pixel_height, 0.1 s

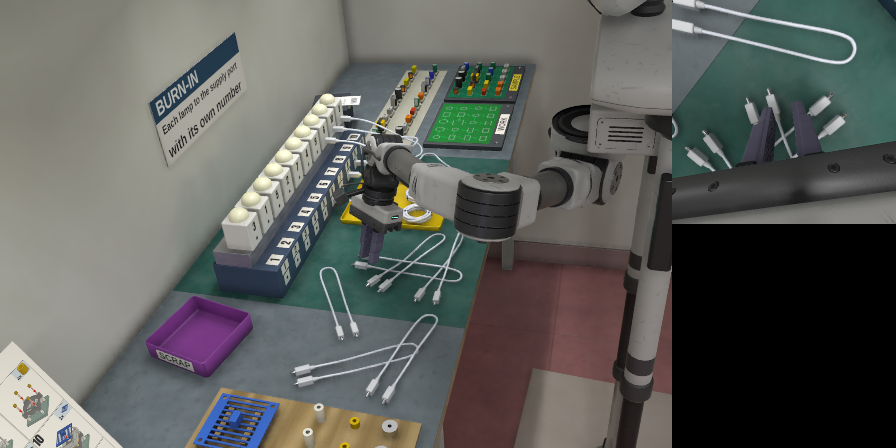R -44 864 1164, -24 95 -18, -60 0 80, 20. Base. Camera 926, -7 56 83, 99 13 0

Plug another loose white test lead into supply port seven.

R371259062500492499500 B500500500
